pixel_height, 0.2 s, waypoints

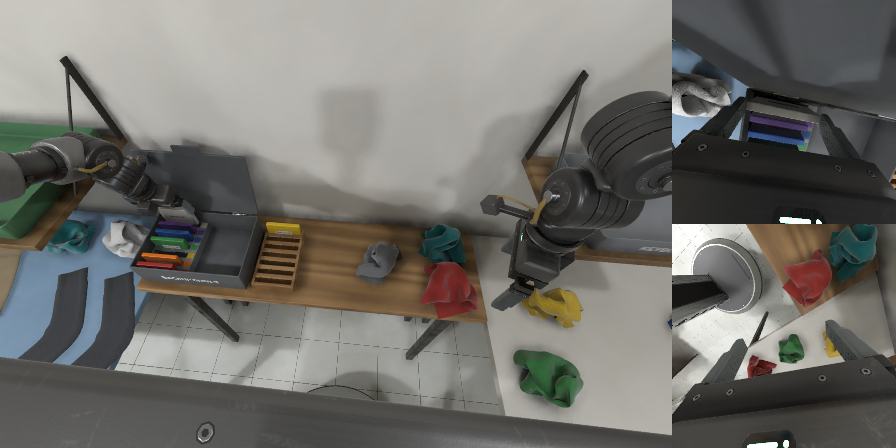R 302 475 228, 0 100 0, 44 0 90, 110. L -473 662 525, 3 96 29, 99 0 -10, 99. Base. Head 6 54. Camera 778, 0 81 58, 100 0 0

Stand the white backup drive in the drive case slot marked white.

R504274302 L172208115500500500489 B500500500
